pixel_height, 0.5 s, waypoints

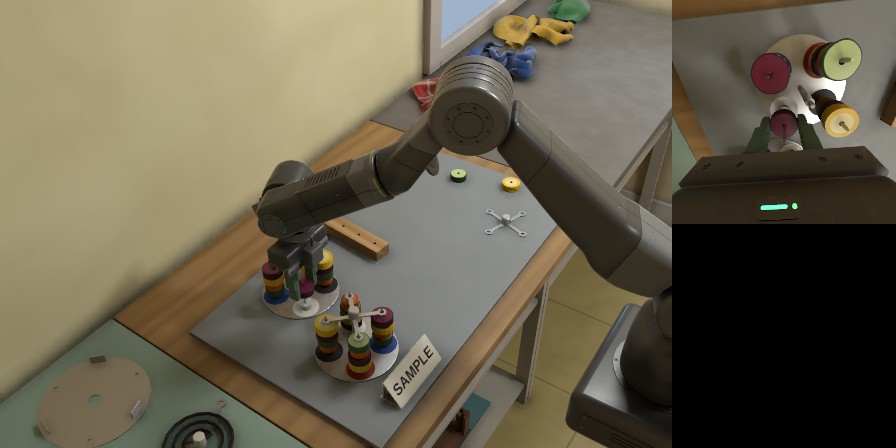R -120 914 942, 0 100 0, 60 0 80, 38. Base. Camera 983, -4 63 77, 100 6 0

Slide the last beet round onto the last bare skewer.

R304296038500500500510 B500500500
